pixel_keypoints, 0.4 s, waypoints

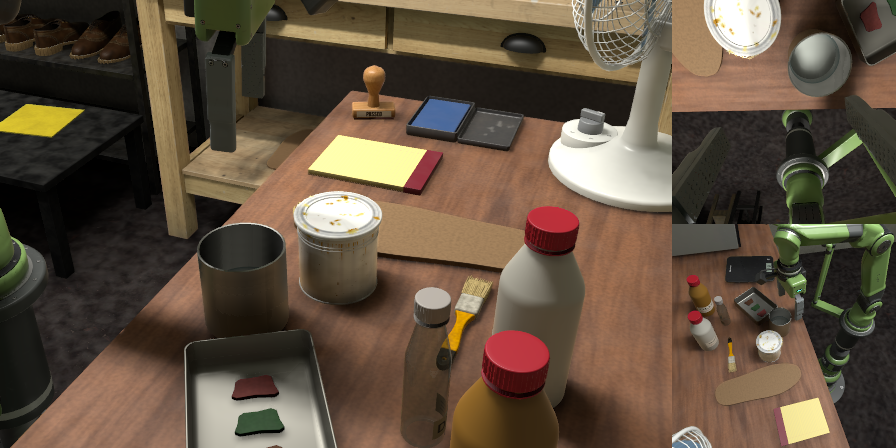R -93 -111 758, -6 82 57, -15 56 -81, 104. Camera 533, 0 -84 -54

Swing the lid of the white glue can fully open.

R494212558520345542443410574
